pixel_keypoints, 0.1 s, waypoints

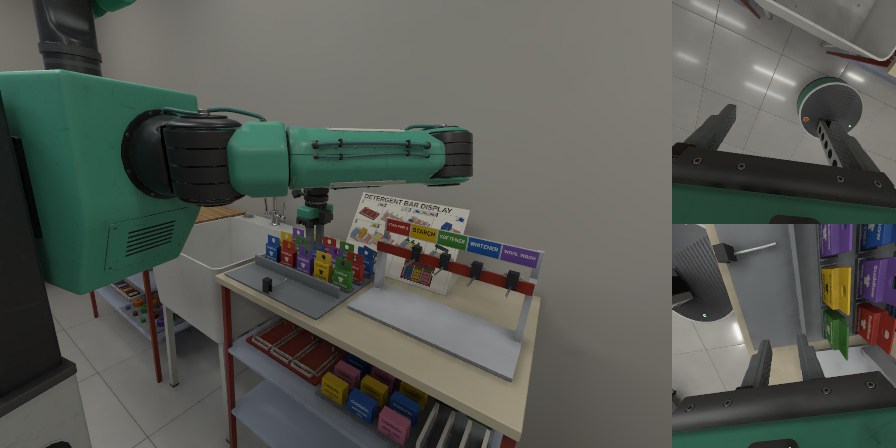R -63 64 890, -5 96 27, 58 -19 79, 30. L -757 -229 1020, -5 96 27, 92 15 -35, 110. Base. Camera 481, 6 -96 -28

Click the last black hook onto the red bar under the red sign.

R453487509446548509458542508 L271341499289399500264395500 B500500500
